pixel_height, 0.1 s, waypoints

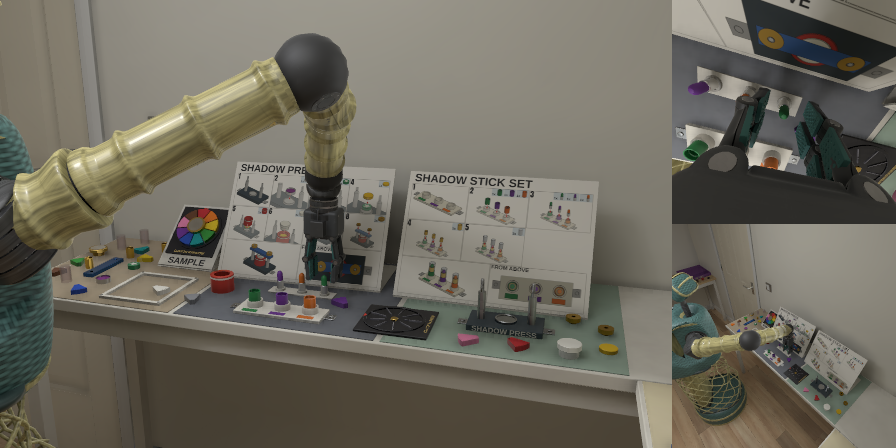R -34 523 1486, -1 100 0, 94 1 -33, 46. Base. Camera 584, 0 27 96, 100 1 0

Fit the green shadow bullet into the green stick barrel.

R323274051501500500500 B500500499
